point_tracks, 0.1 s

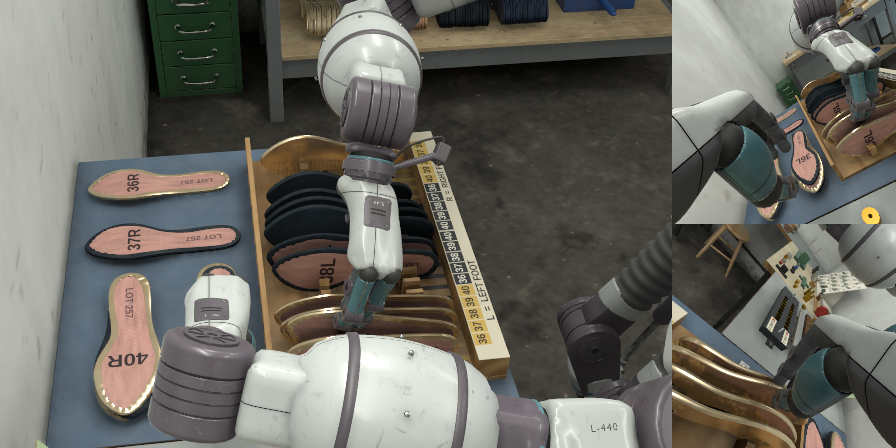R 22 109 1231, -28 78 56, 10 60 -79, 6, tips 21 43 154, 30 68 156, 6 70 155. L -120 143 1083, -5 49 87, 12 87 -48, 36, tips 21 -30 153, 30 -86 154, 6 -86 154. Base. Camera 993, 1 -75 -66
0: (381.2, 235.9, 1.164)
1: (350.7, 301.6, 1.241)
2: (353.1, 315.4, 1.221)
3: (0.021, 0.043, 0.154)
4: (0.030, 0.068, 0.156)
5: (0.006, 0.070, 0.155)
10: (222.8, 306.4, 0.979)
11: (229.7, 373.8, 1.070)
12: (226.4, 327.5, 1.097)
13: (0.021, -0.030, 0.153)
14: (0.030, -0.086, 0.154)
15: (0.006, -0.086, 0.154)
base: (0.000, 0.000, 0.000)

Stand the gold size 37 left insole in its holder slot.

0: (381.1, 235.9, 1.164)
1: (350.7, 301.2, 1.242)
2: (353.2, 315.8, 1.220)
3: (0.021, 0.042, 0.154)
4: (0.030, 0.069, 0.156)
5: (0.006, 0.071, 0.155)
10: (222.9, 306.3, 0.979)
11: (229.9, 373.8, 1.070)
12: (226.6, 327.3, 1.097)
14: (0.030, -0.086, 0.155)
15: (0.006, -0.086, 0.155)
